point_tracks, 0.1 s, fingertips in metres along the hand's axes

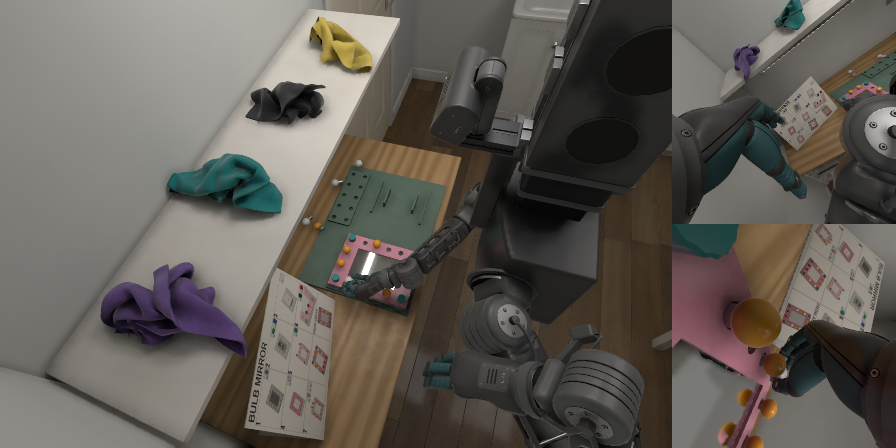R 48 194 1286, -59 -21 78, -62 73 -28, 24, tips 15 26 125, 24 66 126, 6 64 126, -10 43 56. L 214 252 617, 11 54 84, 93 25 -28, 96, tips 15 12 123, 21 -106 124, 4 -106 125, -13 -107 122. Base. Camera 1250, -11 -54 -84
0: (373.5, 293.5, 1.193)
1: (353.4, 276.0, 1.292)
2: (345.4, 286.0, 1.280)
3 thumb: (0.015, 0.026, 0.125)
4 index: (0.024, 0.066, 0.126)
5 middle: (0.006, 0.064, 0.126)
6 ring: (-0.010, 0.043, 0.056)
10: (484.5, 362.9, 0.516)
11: (506.5, 393.6, 0.601)
12: (432.3, 367.4, 0.633)
13 thumb: (0.015, 0.012, 0.123)
14 index: (0.021, -0.106, 0.124)
15 middle: (0.004, -0.106, 0.125)
16 ring: (-0.013, -0.107, 0.122)
base: (0.000, 0.000, 0.000)

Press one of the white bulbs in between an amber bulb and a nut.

0: (373.5, 293.5, 1.193)
1: (355.1, 274.0, 1.296)
2: (343.9, 288.0, 1.279)
3 thumb: (0.015, 0.015, 0.124)
4 index: (0.024, 0.077, 0.125)
5 middle: (0.006, 0.075, 0.125)
6 ring: (-0.010, 0.041, 0.060)
10: (484.4, 362.9, 0.517)
11: (506.3, 393.6, 0.601)
12: (432.2, 367.4, 0.633)
